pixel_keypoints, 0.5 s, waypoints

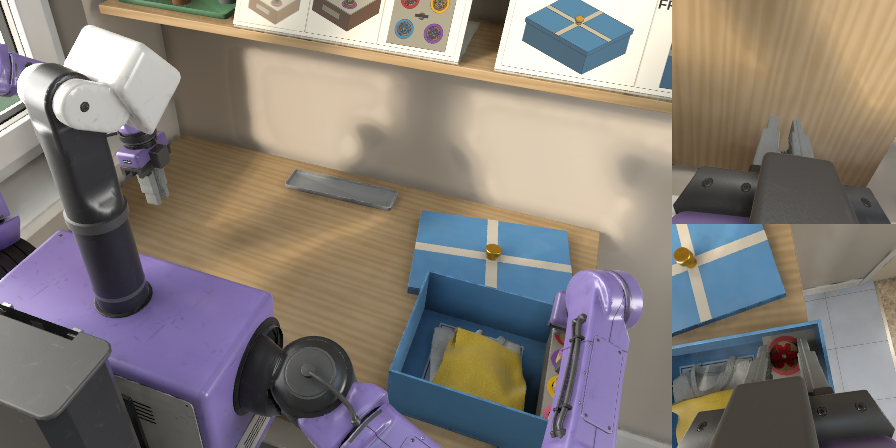R 387 171 976, 18 34 92, 93 24 -27, 34. L -358 -59 1205, 7 78 62, -36 60 -71, 16. Base. Camera 841, 1 -77 -64

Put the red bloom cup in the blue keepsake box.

R748640507718655506749667508 L306378500318461502326448498 B500500500
